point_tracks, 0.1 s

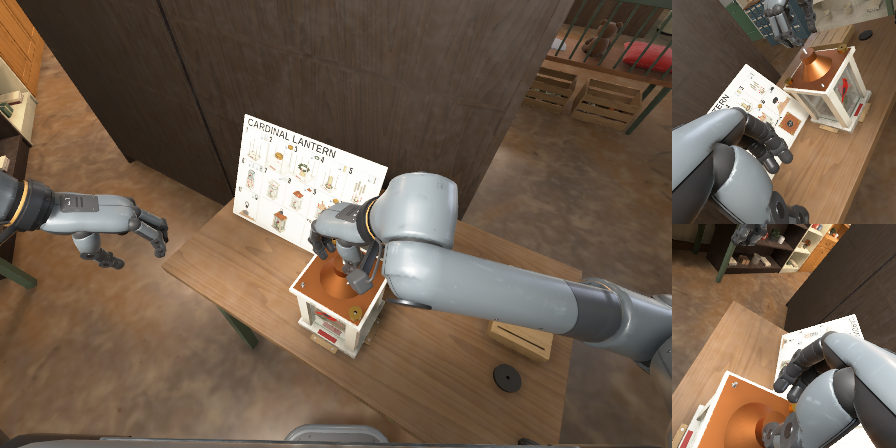R 1 57 517, 0 61 79, -72 -55 42, 31, tips 17 23 123, 26 70 124, 6 70 124, -13 40 67. L -323 49 506, -1 61 79, -87 38 -30, 45, tips 17 -16 123, 26 -77 125, 6 -77 125, -13 -40 66. Base. Head 1 53. Camera 1601, 0 -61 -79
0: (335.8, 211.1, 0.422)
1: (346.8, 266.4, 0.506)
2: (324.8, 248.2, 0.528)
3: (0.017, 0.023, 0.123)
4: (0.026, 0.070, 0.124)
5: (0.006, 0.070, 0.124)
6: (-0.013, 0.040, 0.067)
10: (90.7, 204.6, 0.411)
11: (114.6, 261.3, 0.496)
12: (157.0, 245.1, 0.515)
13: (0.017, -0.016, 0.123)
14: (0.026, -0.077, 0.125)
15: (0.006, -0.077, 0.125)
16: (-0.013, -0.040, 0.066)
base: (0.000, 0.000, 0.000)
head: (0.016, 0.921)

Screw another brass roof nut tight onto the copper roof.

0: (333.5, 209.7, 0.425)
1: (345.2, 265.2, 0.509)
2: (323.2, 247.1, 0.531)
3: (0.016, 0.022, 0.124)
5: (0.006, 0.070, 0.125)
10: (90.0, 204.3, 0.414)
11: (114.1, 260.9, 0.499)
12: (156.2, 244.7, 0.518)
14: (0.027, -0.077, 0.125)
base: (0.000, 0.000, -0.001)
